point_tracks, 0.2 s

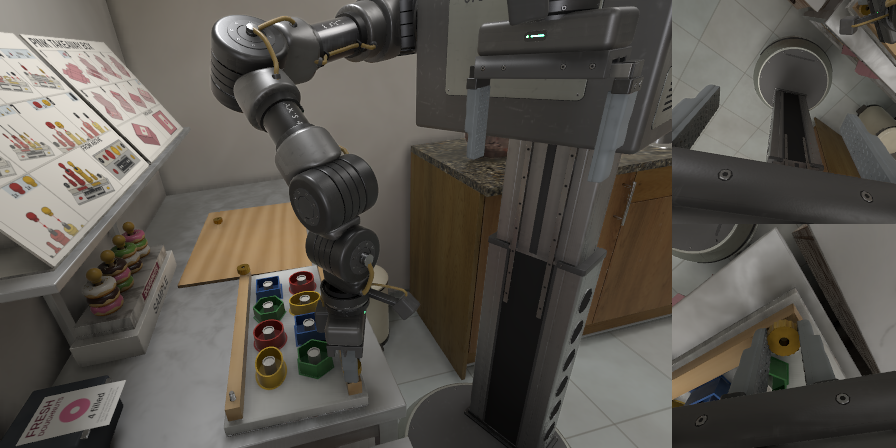R 25 218 554, 8 90 44, -13 44 -89, 26. L 193 -68 356, 8 90 44, -61 -30 73, 110. Base. Camera 506, -8 -90 -44
0: (346.0, 301.6, 0.502)
1: (352.6, 352.6, 0.575)
2: (349.9, 376.2, 0.534)
10: (551.4, 15.5, 0.304)
11: (471.4, 145.1, 0.404)
12: (605.9, 166.6, 0.308)
base: (0.000, 0.000, 0.000)

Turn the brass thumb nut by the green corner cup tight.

0: (346.1, 301.7, 0.502)
1: (356.8, 354.3, 0.571)
2: (345.4, 374.2, 0.538)
